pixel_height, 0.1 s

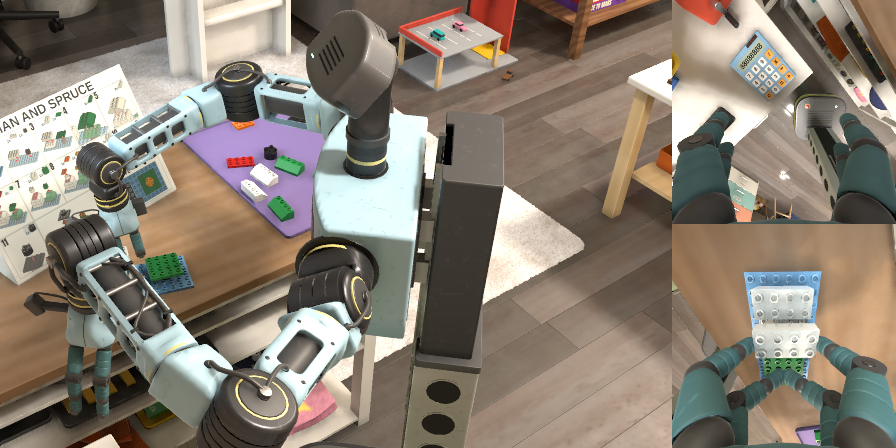R -356 1157 1313, 12 99 4, -35 0 94, 56, tips 19 -34 130, 19 38 131, -19 5 126, -19 -5 125. L -284 945 834, 0 100 0, 14 0 99, 112, tips 19 66 131, 19 -66 131, -19 -66 131, -19 66 131. Base. Camera 1231, 2 63 78, 100 -3 0

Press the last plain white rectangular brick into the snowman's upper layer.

R130255072500500501485t500534489i500449478m500476483r500524483 L104369286500500500500 B500500500
